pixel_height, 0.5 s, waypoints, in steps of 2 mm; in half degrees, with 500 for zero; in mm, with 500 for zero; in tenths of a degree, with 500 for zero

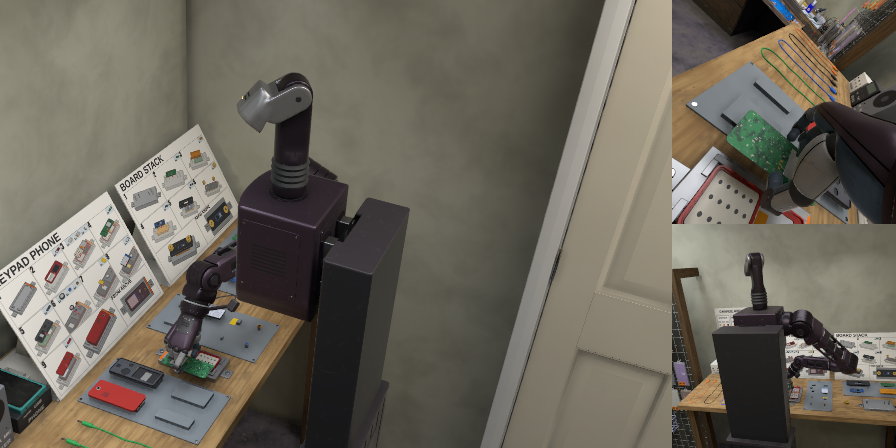R -222 1183 1261, -1 100 0, -36 0 -93, 26, tips 13 13 91, 13 65 91, 5 37 55, -8 35 49, -18 34 45. Base. Camera 2077, 5 53 85, 100 -9 0

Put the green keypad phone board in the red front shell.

R193352441500498499485t500504500i501496499m500500501r500500500l500500500
